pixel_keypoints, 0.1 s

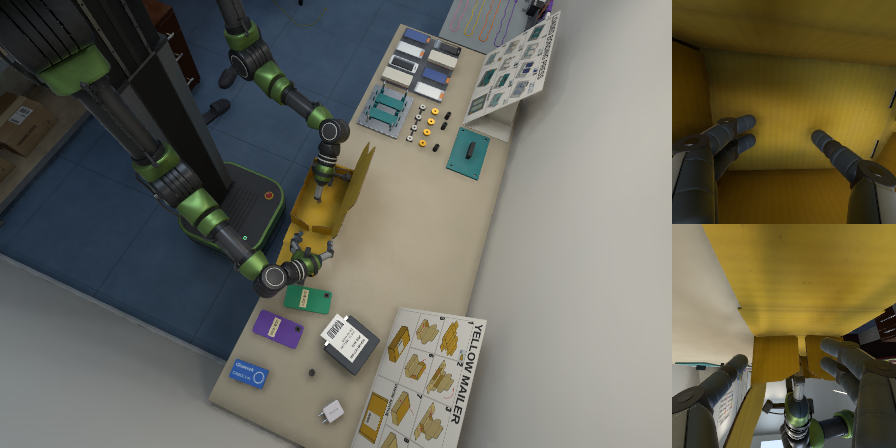R -68 55 1035, 15 -49 86, -98 -20 6, 79, tips 0 -49 146, 12 47 147, -12 48 147. L -45 -115 1129, -8 45 89, -33 83 -45, 60, tips 0 39 145, 12 -38 146, -12 -38 146. Base. Camera 1887, 8 -36 -93

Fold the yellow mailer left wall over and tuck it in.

R472556502493527503466519501t500504500i500497500m500496500 L488419506482465503491435507t500500500i500500500m500490502
